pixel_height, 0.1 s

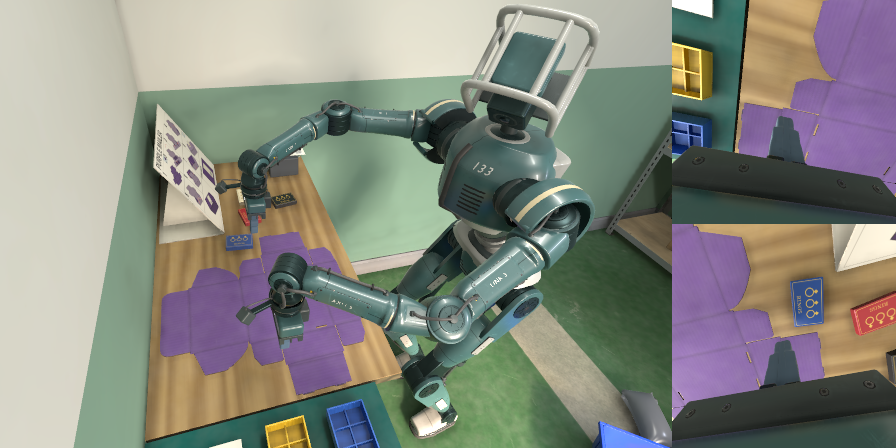R -191 735 866, -6 100 -3, -30 1 95, 0. L -68 740 498, -6 100 -2, -29 0 96, 0. Base. Camera 832, 4 63 77, 100 -6 0

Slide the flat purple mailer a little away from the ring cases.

R253227097500500500500 L279339091500500501500 B500500500
